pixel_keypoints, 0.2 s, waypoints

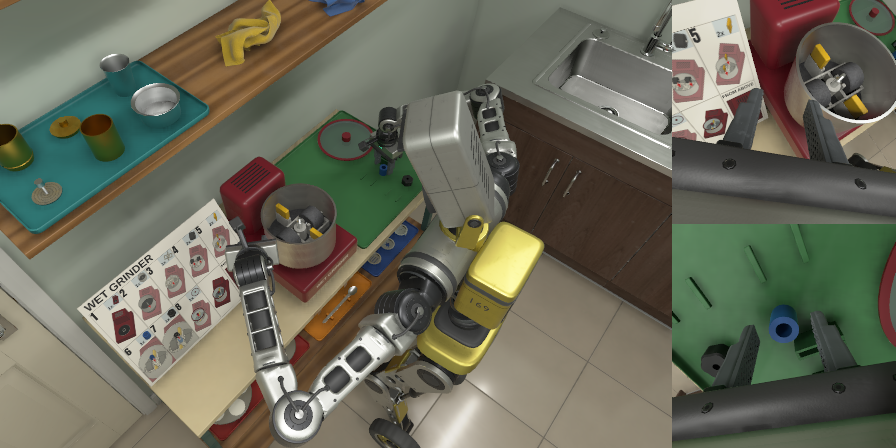R 160 -195 1734, 0 57 82, -63 -64 45, 51. L -195 43 1220, -13 -25 96, 98 -14 10, 40. Base. Camera 1348, 0 -57 -82

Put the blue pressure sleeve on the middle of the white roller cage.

R549378506553425506539407506 L416549500 B500500500
